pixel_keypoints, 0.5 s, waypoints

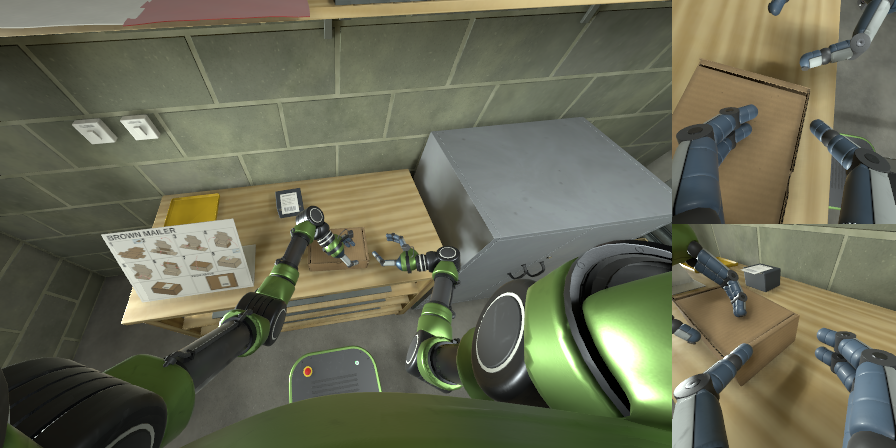R 182 85 913, -65 -38 66, 67 -69 27, 70, tips 0 -44 146, 12 44 146, -12 42 147. L 64 113 909, 60 33 73, 24 80 -55, 61, tips 0 38 145, 12 -36 147, -12 -43 146. Base. Head -9 57. Camera 925, 0 -55 -84

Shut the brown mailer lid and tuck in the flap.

R572553500537546499554518502t500499500i500500500 L497525472518550476514527472t500501500i500499500m500512500 B500500500 E500500
